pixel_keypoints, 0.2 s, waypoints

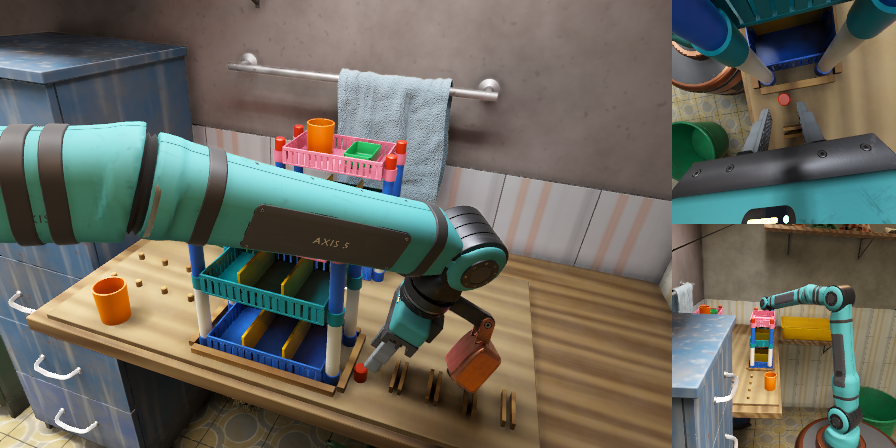R 62 193 666, -43 73 53, 28 -45 85, 36. Camera 563, 5 -88 -48

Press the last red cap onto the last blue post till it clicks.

R581625505534716508543679507
